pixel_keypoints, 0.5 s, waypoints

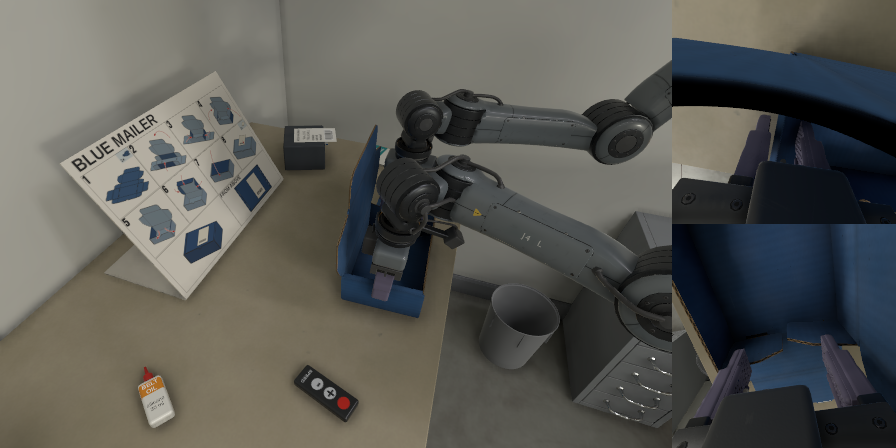R 144 -37 819, -2 76 65, -95 -22 23, 72. L 82 107 671, -9 74 66, 28 -62 73, 28. Base. Camera 582, 2 -75 -66

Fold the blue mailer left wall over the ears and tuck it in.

R575405507588484506546470506 L558517500547585486545598516 B500501500
